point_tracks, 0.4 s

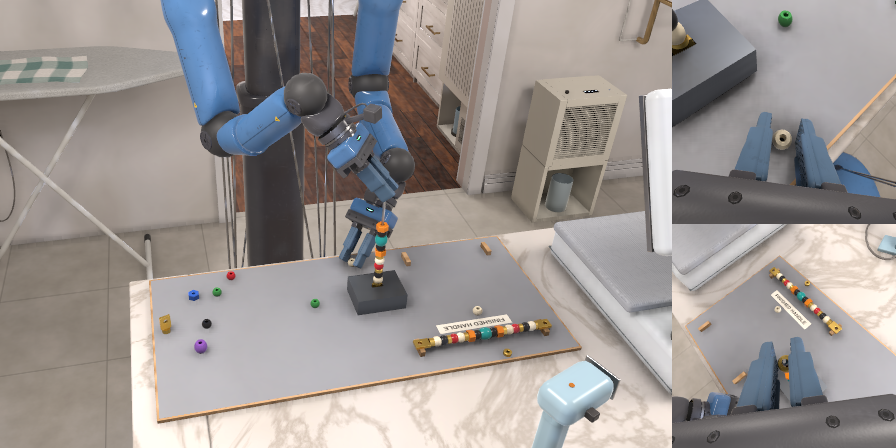R 92 -62 1251, 65 72 24, -30 53 -79, 15. L 34 74 1474, -44 90 -8, -81 -35 46, 26. Base. Camera 921, 3 -82 -57
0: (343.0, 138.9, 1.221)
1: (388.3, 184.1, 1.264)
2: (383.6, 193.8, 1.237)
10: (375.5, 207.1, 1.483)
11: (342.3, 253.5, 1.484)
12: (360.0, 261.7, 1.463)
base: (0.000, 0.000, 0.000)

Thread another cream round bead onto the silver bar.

0: (341.4, 164.9, 1.251)
1: (386.6, 206.1, 1.300)
2: (380.0, 220.3, 1.261)
10: (375.3, 206.9, 1.483)
11: (344.7, 254.5, 1.481)
12: (357.3, 260.2, 1.466)
